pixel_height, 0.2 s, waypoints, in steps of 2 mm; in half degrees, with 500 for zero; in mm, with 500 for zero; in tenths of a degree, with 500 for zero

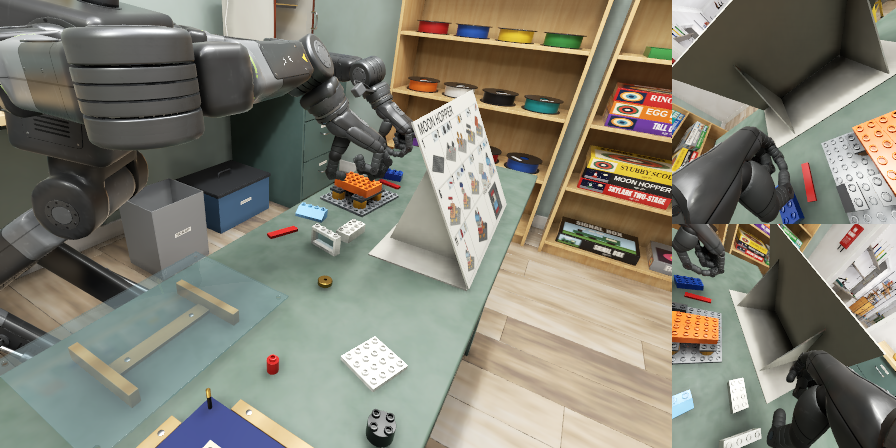R 59 276 658, 1 100 -1, 99 -1 17, 24, tips 17 19 106, 16 74 108, 6 43 74, -10 40 66, -22 39 59. L 178 334 982, 0 100 0, -91 0 42, 0, tips 17 -39 106, 19 -51 108, 6 -43 73, -9 -40 65, -21 -39 59. Base. Camera 1173, 4 49 87, 100 -8 0

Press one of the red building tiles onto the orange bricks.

R356181448500500500499t500500500i500500500m500500499r500500500l501500499 L391166406500502500500t500498499i500502499m500500498r500500497l500500498
